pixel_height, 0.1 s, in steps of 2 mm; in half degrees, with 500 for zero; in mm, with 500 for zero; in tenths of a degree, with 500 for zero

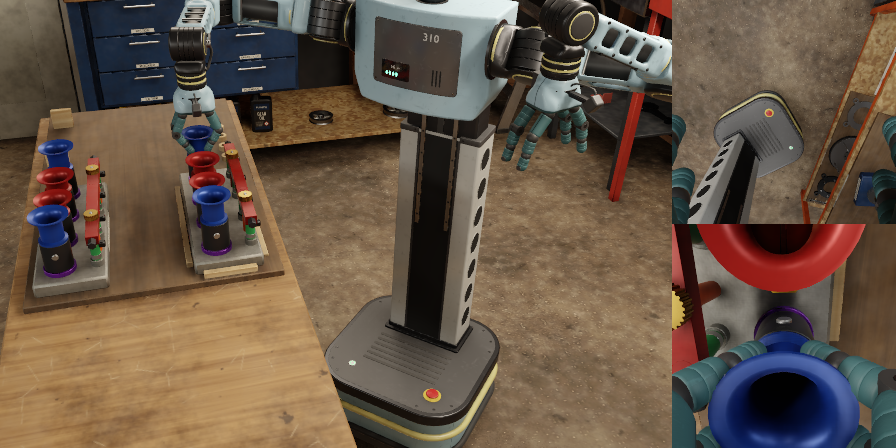R -291 721 1437, 0 100 0, -97 0 -25, 19, tips 19 -17 130, 19 17 130, -19 17 130, -19 -18 130. L 354 569 1120, 0 100 0, -87 0 -50, 112, tips 19 66 131, 19 -66 131, -19 -66 131, -19 66 131. Base. Camera 1702, 0 54 84, 100 -1 0

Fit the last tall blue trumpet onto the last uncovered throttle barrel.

R197143491500500500504t500497500i500503500m500503500r500497500 L544149566 B500500500
